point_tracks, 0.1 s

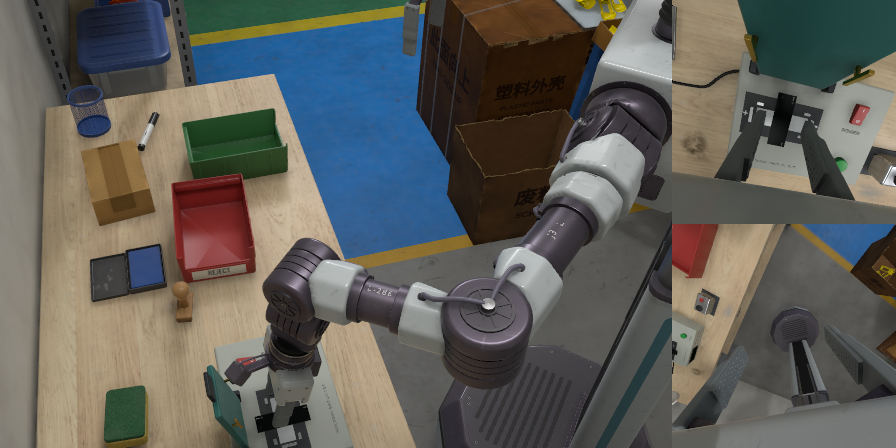R 154 -337 1229, 0 70 71, 49 -62 61, 104. L -91 279 1064, -20 73 65, -25 -68 69, 46. Camera 1066, 0 -70 -71
0: (428.9, -34.2, 1.144)
1: (407.4, 47.9, 1.191)
2: (436.8, 16.0, 1.267)
10: (287.4, 358.5, 0.985)
11: (271.1, 388.0, 1.086)
12: (279.5, 425.2, 1.041)

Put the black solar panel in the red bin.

0: (428.9, -34.2, 1.144)
1: (407.3, 48.0, 1.191)
2: (436.7, 16.1, 1.267)
10: (287.3, 360.1, 0.988)
11: (271.0, 389.5, 1.089)
12: (279.5, 426.6, 1.044)
